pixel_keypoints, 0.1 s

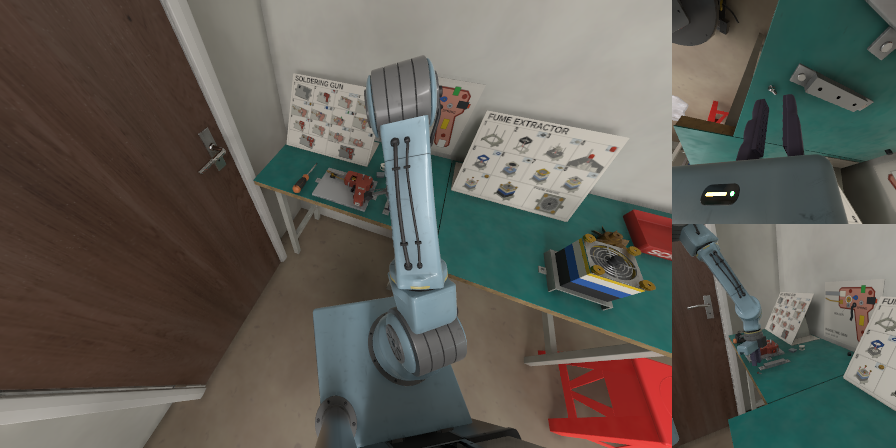R 202 -55 817, 5 55 83, -28 -79 54, 18. Head -9 55. Camera 688, 0 -57 -82

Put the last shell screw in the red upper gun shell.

R558447507557485506553474506
